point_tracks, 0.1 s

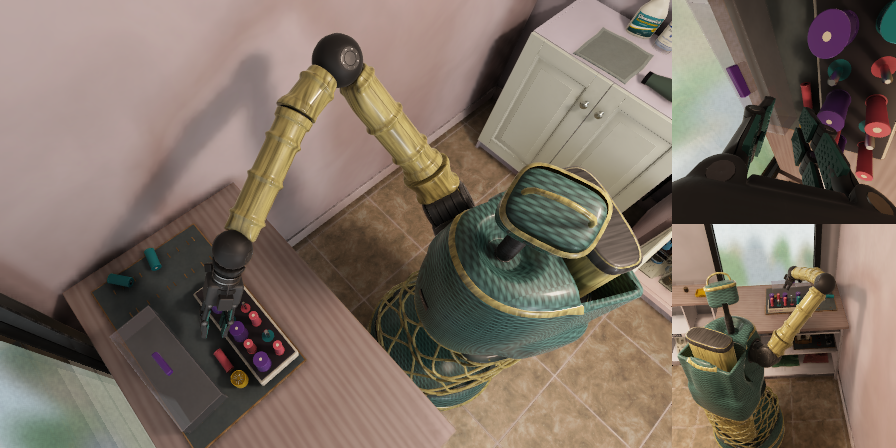R -296 246 1039, -31 83 47, 89 7 45, 35. Base. Camera 1212, 3 -47 -88
0: (222.4, 286.8, 0.982)
1: (201.7, 324.4, 1.027)
2: (224.6, 323.6, 1.052)
base: (0.000, 0.000, 0.000)

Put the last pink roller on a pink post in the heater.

0: (220.1, 295.8, 0.966)
1: (201.7, 330.2, 1.022)
2: (224.5, 326.7, 1.049)
